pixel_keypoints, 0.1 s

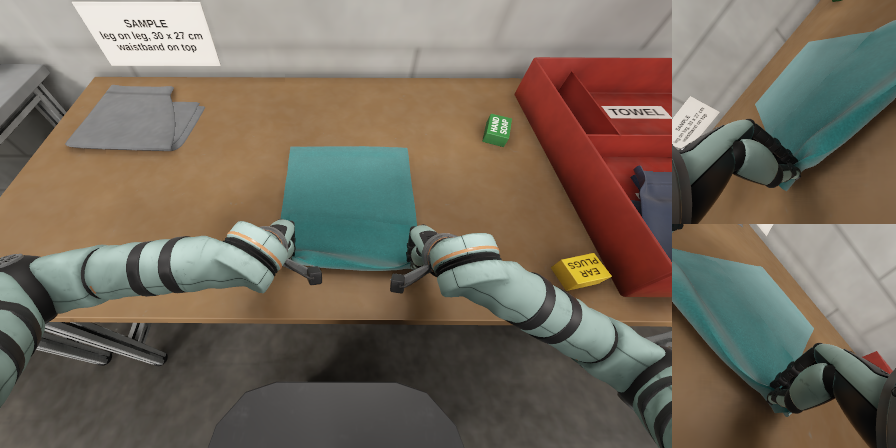R 144 66 563, 0 54 84, -2 -84 54, 0, tips 13 28 105, 18 41 105, 3 41 105. L -89 56 570, 0 54 84, -3 84 -54, 0, tips 13 -29 105, 18 -41 105, 4 -42 106. Base. Head 0 49. Camera 1343, 0 -55 -84

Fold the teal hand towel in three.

R591501502576560501574546501t506542475i495472482m501487491 L442491503452552502453537502t506457474i496526483m501515491 B500500500 E501500
